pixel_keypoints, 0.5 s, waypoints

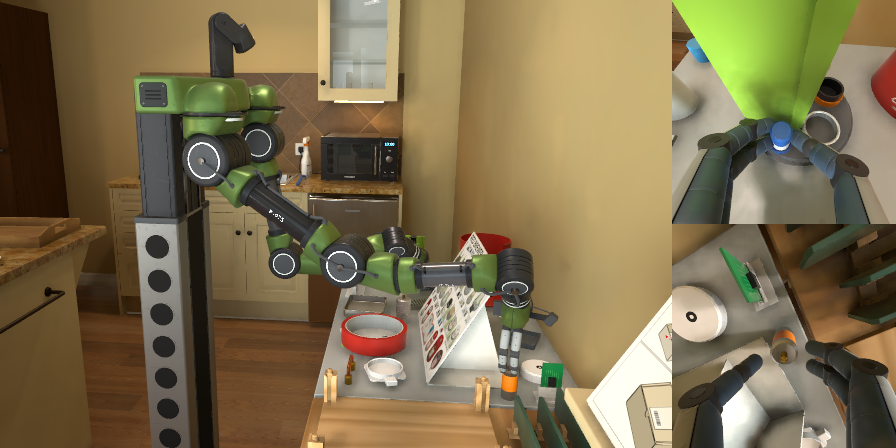R 382 298 1224, 0 97 23, -43 21 -88, 46, tips 0 -32 145, 12 31 146, -12 31 146. L 259 170 1911, 4 49 87, 99 6 -8, 14, tips 0 14 145, 12 -17 146, -12 -18 146. Base. Camera 656, 1 -97 -23

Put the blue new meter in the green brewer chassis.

R676641505674707507670729503t500500500i500500500m500500500 L578550500578573500572572500t500486494i500514495m500514495 B500500500
